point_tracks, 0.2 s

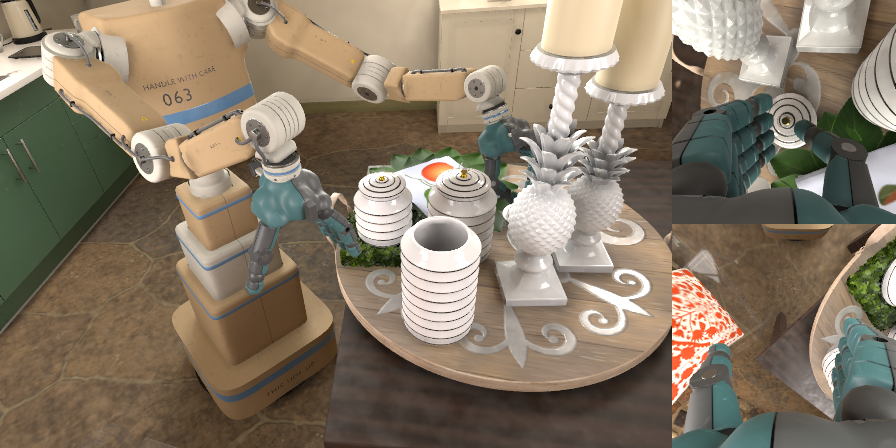R -66 60 867, 10 79 60, 80 -43 43, 156, tips 0 -96 181, 43 93 184, 14 93 184, -14 93 184, -43 93 184. L 445 -79 1134, 40 90 18, -92 38 12, 29, tips 0 29 180, 43 -26 184, 14 -26 184, -14 -26 184, -43 -26 184. Camera 802, -10 -79 -60
0: (287.9, 201.9, 0.794)
1: (256.2, 279.2, 0.829)
2: (336.9, 234.8, 0.905)
3: (0.000, -0.096, 0.181)
4: (0.043, 0.093, 0.184)
5: (0.014, 0.093, 0.184)
6: (-0.014, 0.093, 0.184)
7: (-0.043, 0.093, 0.184)
10: (505.5, 142.5, 1.113)
11: (512.3, 193.6, 1.137)
12: (532.4, 185.6, 1.131)
13: (0.000, 0.029, 0.180)
14: (0.043, -0.026, 0.184)
15: (0.014, -0.026, 0.184)
16: (-0.014, -0.026, 0.184)
17: (-0.043, -0.026, 0.184)

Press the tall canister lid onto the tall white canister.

0: (287.7, 201.8, 0.795)
1: (256.1, 279.1, 0.829)
2: (336.8, 234.6, 0.905)
10: (508.0, 149.1, 1.114)
11: (516.5, 199.3, 1.138)
12: (533.4, 192.5, 1.133)
13: (0.000, 0.024, 0.180)
14: (0.043, -0.020, 0.184)
15: (0.014, -0.020, 0.184)
16: (-0.014, -0.020, 0.184)
17: (-0.043, -0.020, 0.184)
